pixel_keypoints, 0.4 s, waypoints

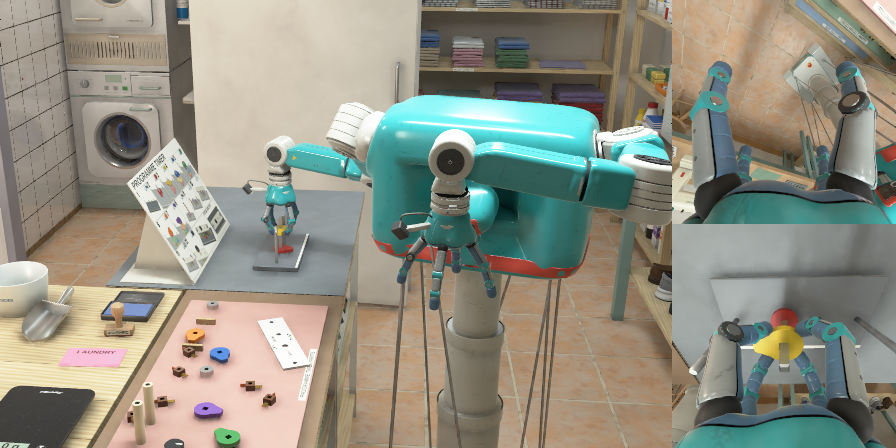R -148 11 2271, -2 93 36, 78 -21 59, 38, tips 0 -26 123, 26 0 123, 0 26 122, -26 0 122. L 176 96 1360, 0 93 36, -94 -13 33, 126, tips 0 73 123, 73 0 123, 0 -73 123, -73 0 123. Base. Camera 902, 0 -93 -35

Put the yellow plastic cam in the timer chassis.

R444462506437527508451522504t500505499i492500498m500492498r508500498 L612483500 B500500500
